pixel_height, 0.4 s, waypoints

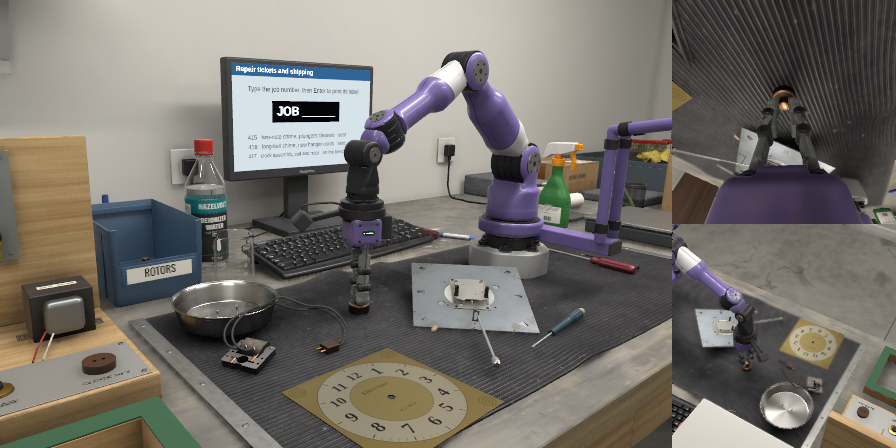R 40 281 784, 0 100 0, -27 0 96, 11. Camera 315, 0 22 98, 100 -1 0

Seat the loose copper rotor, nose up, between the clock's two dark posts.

R371248101507510500489
